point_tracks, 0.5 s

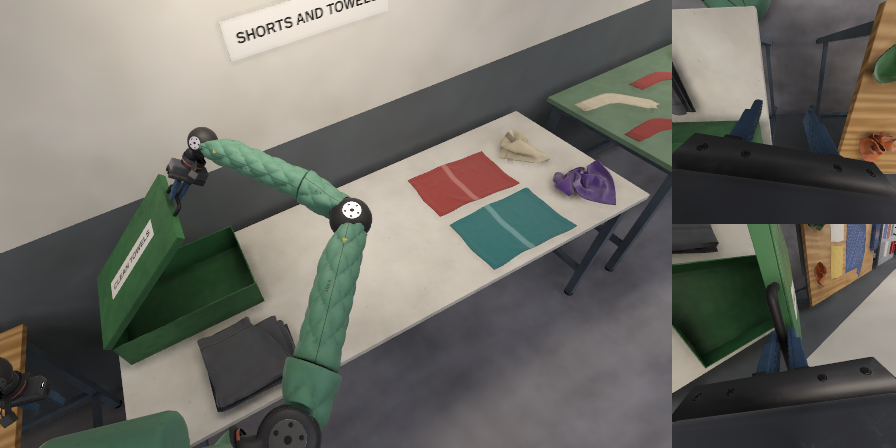R -508 -86 1243, -54 75 37, -71 -18 -68, 12. L -788 492 1073, 11 66 74, -97 22 -5, 58. Base. Camera 1317, -11 -66 -75
0: (189.9, 165.0, 1.199)
1: (179.4, 196.8, 1.254)
2: (169.5, 194.5, 1.232)
10: (14.9, 388.1, 0.983)
11: (31.8, 406.8, 1.070)
12: (60.8, 399.7, 1.075)
base: (0.000, 0.000, 0.000)

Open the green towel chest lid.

0: (164.2, 159.8, 1.150)
1: (153.8, 193.0, 1.204)
2: (144.0, 190.8, 1.184)
10: (14.4, 388.3, 0.983)
11: (31.4, 407.1, 1.070)
12: (60.4, 400.0, 1.075)
